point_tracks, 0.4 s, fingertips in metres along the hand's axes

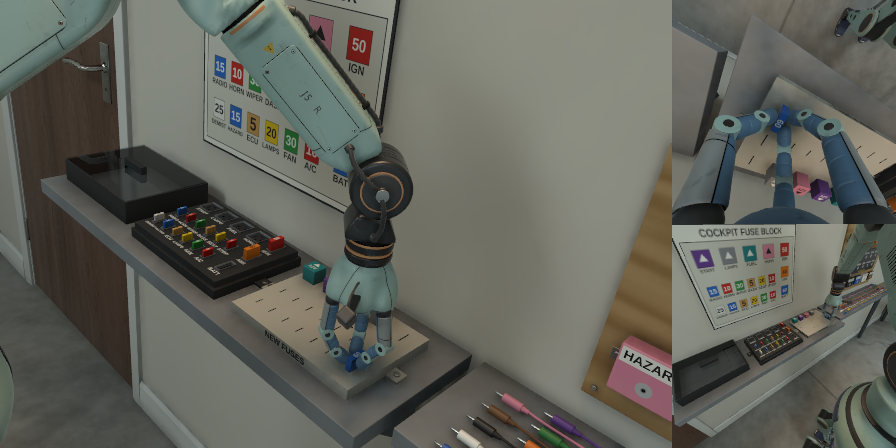R 23 173 817, -11 89 44, -70 -38 61, 12, tips 0 -17 147, 9 6 147, -12 7 147. Base. Camera 552, 11 -89 -44
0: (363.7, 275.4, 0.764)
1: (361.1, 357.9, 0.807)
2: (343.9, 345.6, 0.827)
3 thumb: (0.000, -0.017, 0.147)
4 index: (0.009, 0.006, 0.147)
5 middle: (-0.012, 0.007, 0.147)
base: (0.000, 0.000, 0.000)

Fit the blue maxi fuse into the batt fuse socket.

0: (362.1, 256.7, 0.758)
1: (367.2, 345.9, 0.793)
2: (335.3, 323.9, 0.829)
3 thumb: (0.000, 0.020, 0.120)
4 index: (-0.028, -0.017, 0.106)
5 middle: (0.027, -0.016, 0.107)
